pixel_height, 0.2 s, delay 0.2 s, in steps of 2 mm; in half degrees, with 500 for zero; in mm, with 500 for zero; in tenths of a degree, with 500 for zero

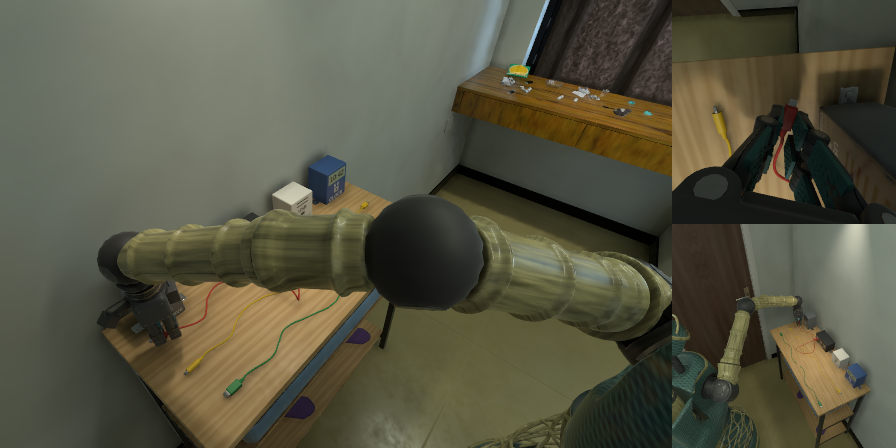R -327 660 410, -3 100 4, -53 -5 85, 13. Base. Camera 1511, 3 65 76, 100 -5 0

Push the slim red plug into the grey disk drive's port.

R168327430499534500487
